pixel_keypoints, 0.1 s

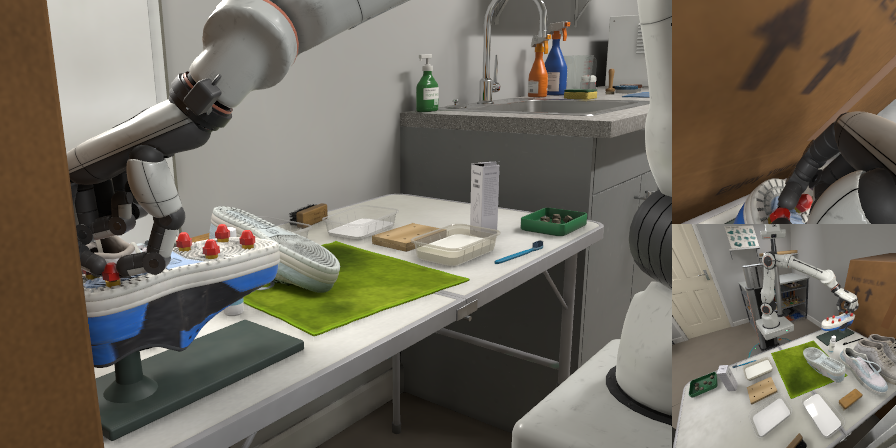R -234 55 688, -9 96 25, -99 -12 9, 2, tips 24 50 154, 26 82 157, 9 64 89, -15 61 80, -31 59 73. Base. Camera 1072, -3 -97 -24

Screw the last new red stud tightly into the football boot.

R277409497285579499272575502t501508496i501491495m500500501r500500500l501500500 B500500500
